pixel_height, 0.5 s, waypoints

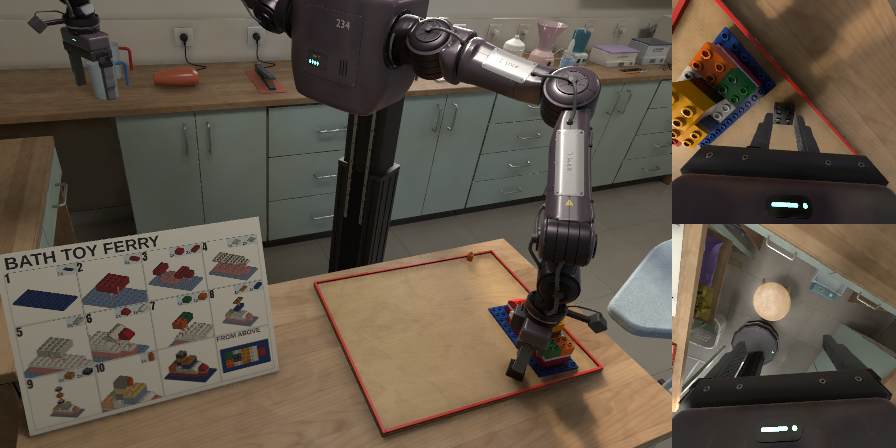R -510 417 1069, 0 100 0, -80 0 61, 110. L 423 725 619, 0 100 0, -48 0 -88, 31. Base. Camera 779, 5 57 82, 100 -8 0

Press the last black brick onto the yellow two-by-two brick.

R095086362500500500500 L519362040500499500500 B500500500
